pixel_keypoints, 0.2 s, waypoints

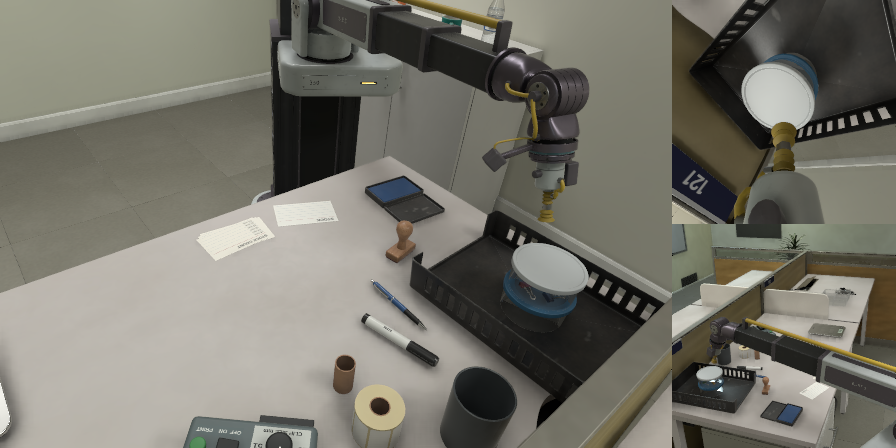R 331 -7 760, 7 94 34, -36 -29 89, 40. Camera 599, 6 -80 -60

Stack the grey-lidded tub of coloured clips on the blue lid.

R697354527713473509686464511
